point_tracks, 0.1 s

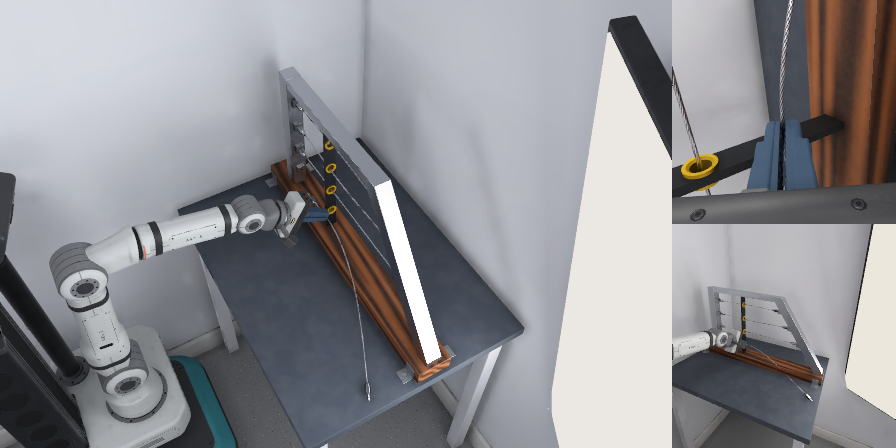R -34 -23 1576, 75 -1 66, -44 74 51, 2. Base. Camera 1322, -1 -64 -77
0: (282.7, 213.5, 1.497)
1: (323.4, 210.3, 1.570)
2: (319.5, 217.0, 1.581)
base: (0.000, 0.000, 0.000)

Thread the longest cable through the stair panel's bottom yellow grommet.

0: (282.9, 213.8, 1.496)
1: (323.4, 210.9, 1.570)
2: (320.0, 217.0, 1.580)
